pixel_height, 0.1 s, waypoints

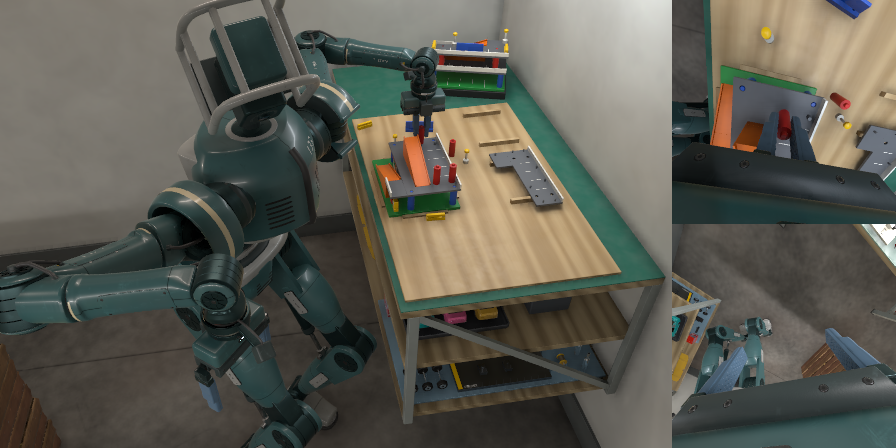R -184 814 582, 0 100 0, -54 0 -84, 110. L 193 952 1460, -1 100 0, 99 1 14, 17. Base. Camera 1071, -3 66 75, 100 4 0

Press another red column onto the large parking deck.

R239373257 L420132116500500500483 B500500500
